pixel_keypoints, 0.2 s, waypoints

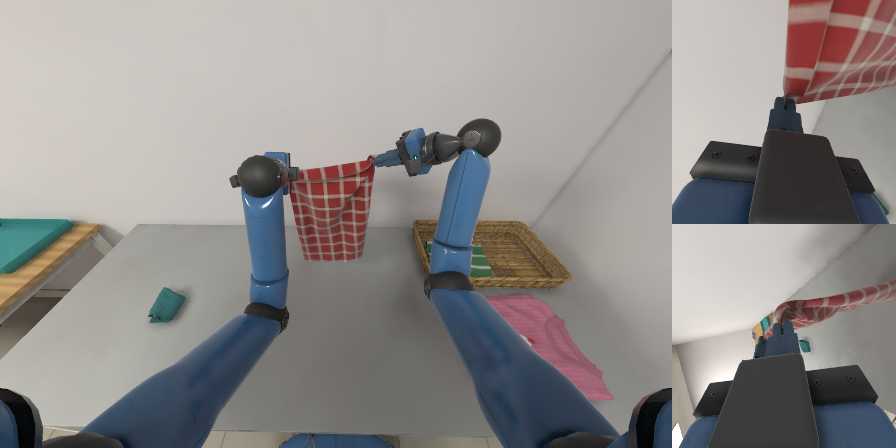R 119 -169 595, -69 -3 72, 50 71 50, 2. L -134 -144 620, 1 -26 97, -1 97 26, 3. Base. Head 0 42. Camera 1600, 0 -74 -67

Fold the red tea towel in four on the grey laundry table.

R587390500541397497546411504 L440424500451426498451417502 B500500500 E500501
